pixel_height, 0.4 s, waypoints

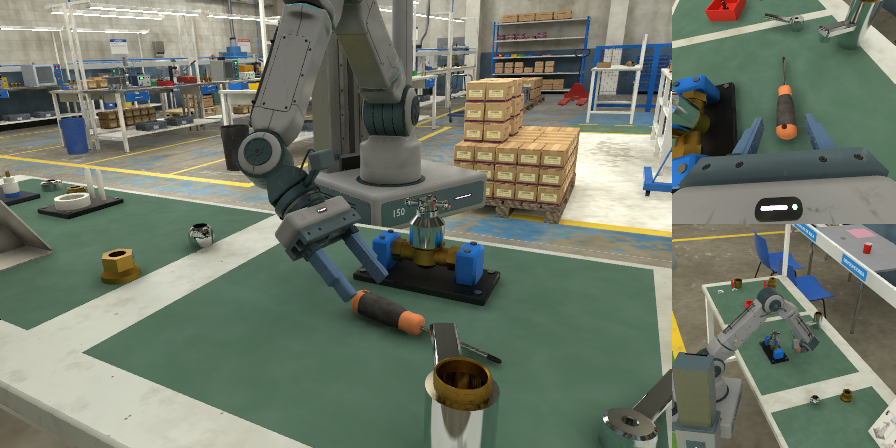R 25 279 588, 59 64 -49, -64 0 -76, 60. Base. Camera 325, -1 32 95, 100 4 0

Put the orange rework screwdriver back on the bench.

R356219110500500500500 B500500500
